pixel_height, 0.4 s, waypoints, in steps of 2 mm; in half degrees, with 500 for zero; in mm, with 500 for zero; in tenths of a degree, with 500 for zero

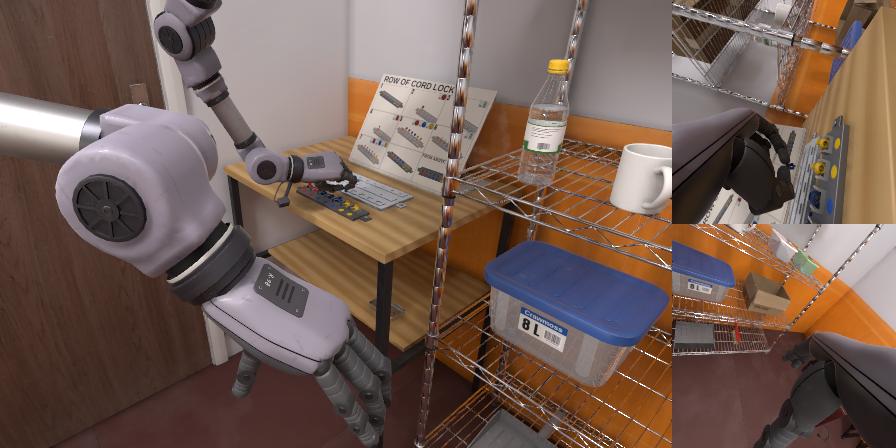R -29 303 274, 0 100 0, 100 0 -9, 96, tips 15 -12 123, 26 105 124, 5 106 125, -16 106 122, -40 102 103. L 21 414 1012, 51 65 56, -85 49 20, 0, tips 15 -37 109, 21 -53 110, 5 -43 68, -12 -41 60, -27 -38 54. Base. Camera 1273, 0 45 89, 100 1 0

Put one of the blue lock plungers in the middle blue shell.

R306389484t500500500i500500500r500500500 L339183430523525510500t501497498i500504498m500500500r500500500l500500500 B500500500
